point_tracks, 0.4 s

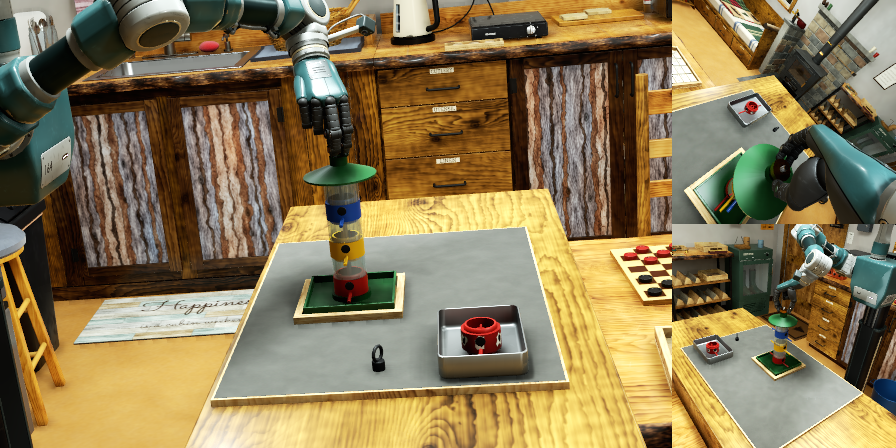R 1 -122 1643, 10 95 30, 22 27 -94, 23, tips 13 27 124, 23 65 125, 6 65 124, -9 40 58, -21 40 53. Base. Camera 644, -10 -95 -30
0: (327.8, 68.9, 1.607)
1: (332.4, 142.5, 1.663)
2: (338.5, 148.0, 1.623)
3: (0.013, 0.027, 0.124)
4: (0.023, 0.065, 0.125)
5: (0.006, 0.065, 0.124)
6: (-0.009, 0.040, 0.058)
7: (-0.021, 0.040, 0.053)
base: (0.000, 0.000, 0.000)

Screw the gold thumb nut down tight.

0: (328.9, 69.0, 1.607)
1: (340.8, 141.7, 1.664)
2: (331.6, 148.8, 1.623)
3: (0.013, 0.026, 0.124)
4: (0.024, 0.067, 0.125)
5: (0.006, 0.066, 0.124)
6: (-0.009, 0.041, 0.058)
7: (-0.021, 0.040, 0.054)
